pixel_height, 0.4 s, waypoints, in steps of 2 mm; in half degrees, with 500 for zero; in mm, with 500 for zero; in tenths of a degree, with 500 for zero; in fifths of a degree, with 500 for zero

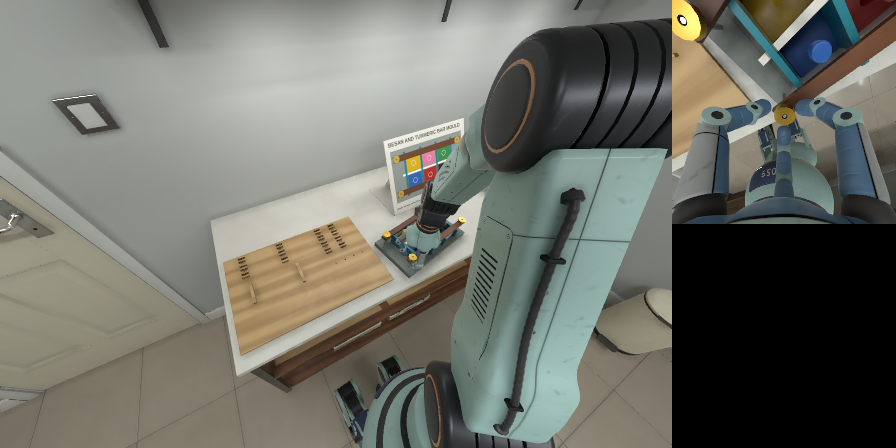R 243 601 391, 1 100 1, 82 0 -57, 32, tips 0 -25 146, 21 12 145, -20 12 146. Base. Head -26 49. Camera 1485, 0 75 66, 100 0 0

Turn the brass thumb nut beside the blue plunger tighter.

R412256442500489500502t500500501i501501501m499501501 B500500500 E499500
